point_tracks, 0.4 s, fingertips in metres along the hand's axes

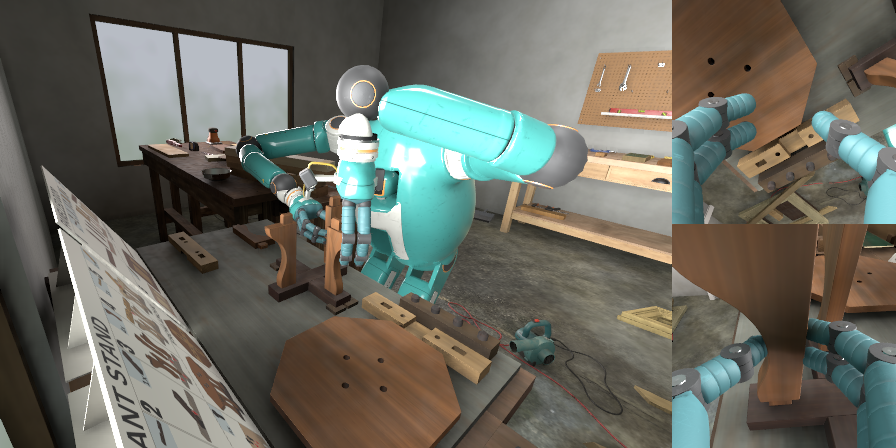R -16 25 814, 57 57 -59, -78 16 -61, 22, tips 0 -19 144, 12 20 146, -12 19 145. L 23 40 539, -6 93 36, -7 -37 93, 41, tips 0 30 145, 12 -28 146, -12 -28 146. Base. Camera 1248, 5 -93 -36
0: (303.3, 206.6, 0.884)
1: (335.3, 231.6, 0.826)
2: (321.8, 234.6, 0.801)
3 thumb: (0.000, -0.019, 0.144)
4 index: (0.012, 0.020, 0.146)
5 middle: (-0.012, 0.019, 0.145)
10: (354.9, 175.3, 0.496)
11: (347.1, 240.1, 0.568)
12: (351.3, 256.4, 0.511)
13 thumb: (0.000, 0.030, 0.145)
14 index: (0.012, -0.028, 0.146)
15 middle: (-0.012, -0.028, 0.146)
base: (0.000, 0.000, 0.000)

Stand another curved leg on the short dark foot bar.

0: (303.2, 212.0, 0.890)
1: (332.7, 237.7, 0.827)
2: (324.0, 239.8, 0.811)
3 thumb: (0.000, 0.010, 0.129)
4 index: (0.012, -0.005, 0.136)
5 middle: (-0.012, -0.004, 0.135)
10: (354.9, 175.4, 0.496)
11: (347.1, 240.2, 0.568)
12: (351.4, 256.6, 0.511)
13 thumb: (0.000, 0.029, 0.145)
